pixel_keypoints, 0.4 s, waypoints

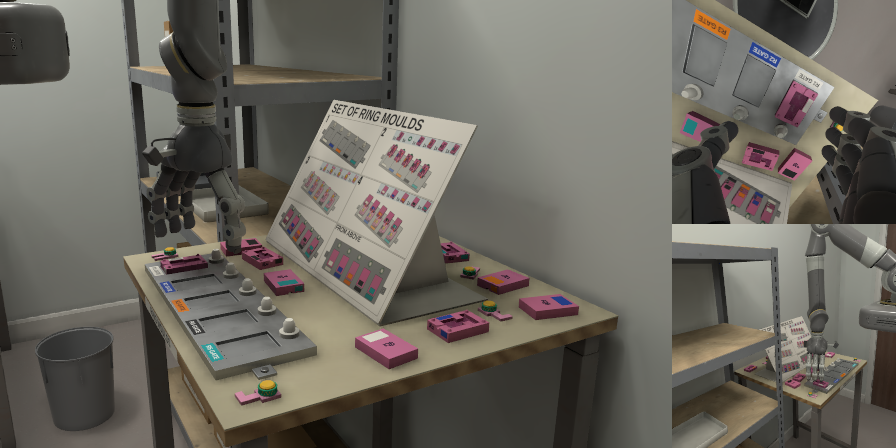R -222 8 1029, -2 95 30, -79 -20 58, 120, tips 0 -75 176, 30 68 178, 0 69 178, -30 68 178. Base. Camera 376, 0 -96 -28

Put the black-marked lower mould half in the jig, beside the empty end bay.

R392391521425498555361493484t500512500i500481500m500480500r500480500 B500500500
